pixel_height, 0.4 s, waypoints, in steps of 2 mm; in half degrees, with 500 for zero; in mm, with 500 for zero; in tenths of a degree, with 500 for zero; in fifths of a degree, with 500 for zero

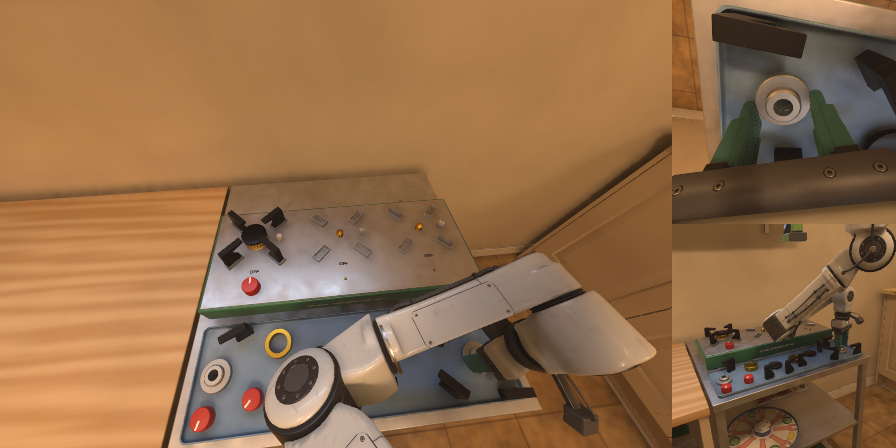R 291 510 50, 0 100 0, -90 0 -44, 49. Base. Head 10 54. Camera 1328, 0 81 59, 100 0 0

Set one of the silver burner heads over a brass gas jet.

R480355405500500500474
